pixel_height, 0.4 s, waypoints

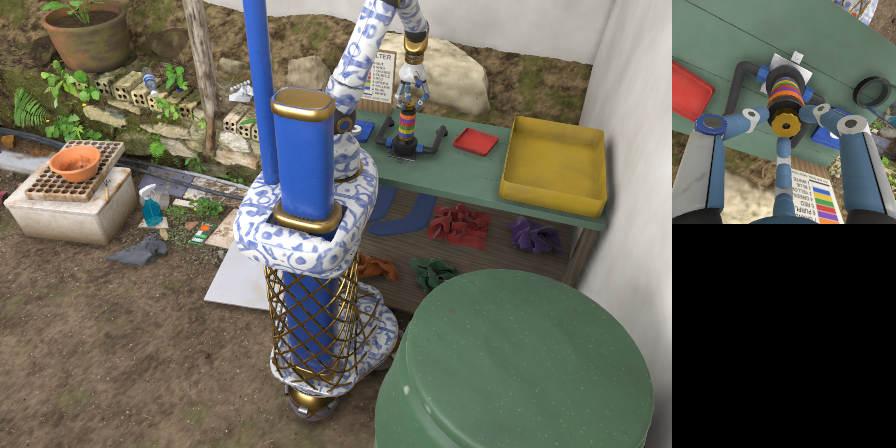R 249 846 1568, 1 100 -1, -91 1 42, 40, tips 0 -28 146, 24 14 146, -24 14 146. Base. Camera 1041, 0 66 75, 100 0 0

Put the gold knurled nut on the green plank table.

R409102195501605500502t500499501i500500500m499500500 B500500500
